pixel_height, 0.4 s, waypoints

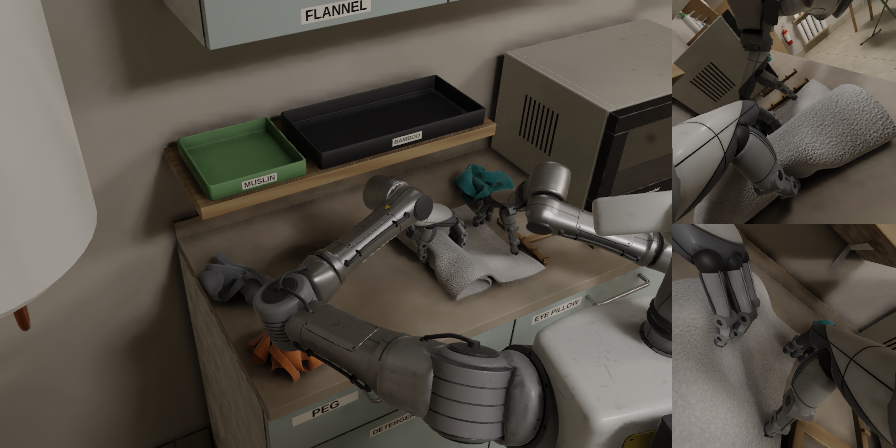R 357 979 1242, -1 100 1, -45 -2 89, 104, tips 9 -11 132, 25 111 135, 7 113 135, -11 111 132. L 226 971 1174, 14 99 7, -88 15 -45, 69, tips 12 -9 134, 25 -94 136, 6 -94 135, -11 -94 132. Base. Camera 996, 0 61 80, 100 1 0

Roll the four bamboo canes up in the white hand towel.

R494235016500500500496t501506501i500501500m499497501r500499500 L441252021498500504499t500499500i500500500m500501500r500501500 B500500500
